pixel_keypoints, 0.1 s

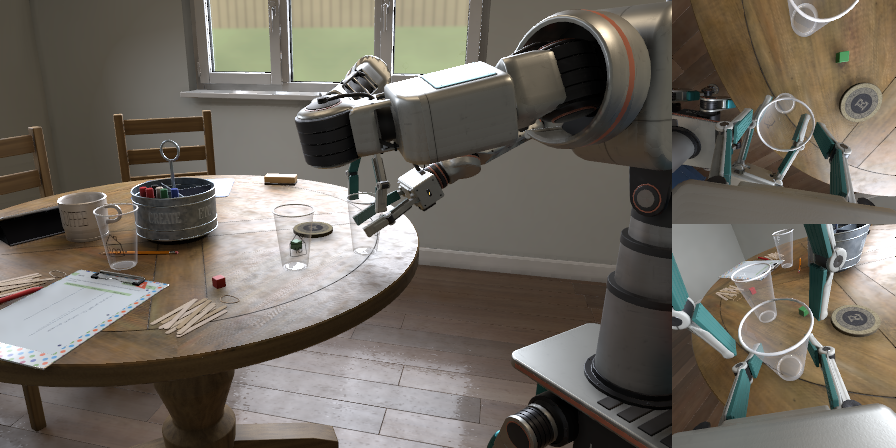R 69 -3 1274, -83 55 -4, -25 -31 92, 71. L 69 -53 1254, 1 95 32, -49 -28 83, 103. Camera 481, -1 -95 -32

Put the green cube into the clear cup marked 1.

R572454500535505502523489497 L530376497515447497544465497
